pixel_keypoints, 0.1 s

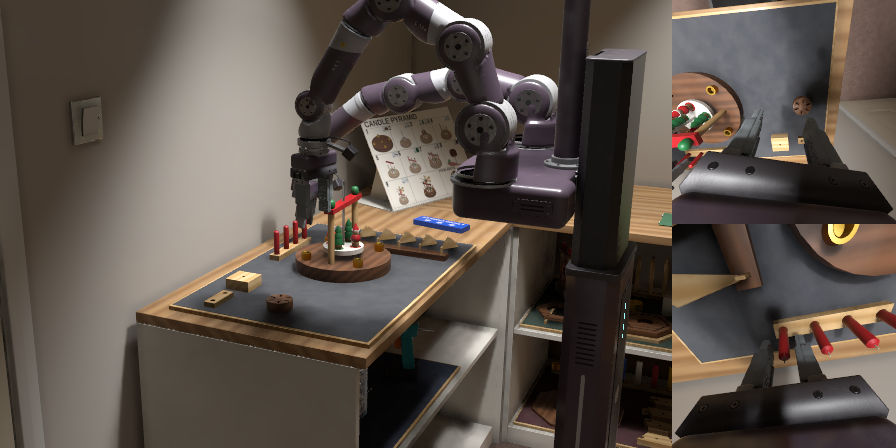R -86 -7 2363, -16 92 35, -43 25 -87, 32. L -46 -32 1886, 0 96 28, -65 21 -73, 57. Base. Camera 728, 0 -96 -28

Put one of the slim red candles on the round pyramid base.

R474431500469493494466496506 L477394500 B500500500
